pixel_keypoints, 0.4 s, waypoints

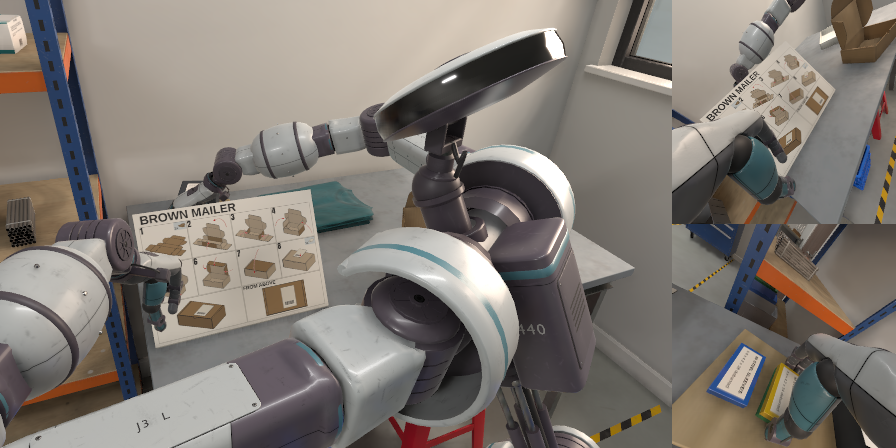R -432 24 1433, -8 80 59, -100 -3 -10, 85, tips 22 5 154, 30 110 155, 6 111 154. L -326 172 908, -5 87 50, -15 49 -86, 13, tips 22 -34 153, 23 -82 155, 9 -54 93. Base. Camera 800, 6 -86 -51

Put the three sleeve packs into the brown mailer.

R351449482371500483340500482t500518500i500488500m500493500 L322555500327638503333625497t500500500i500500500m500500500 B500500500
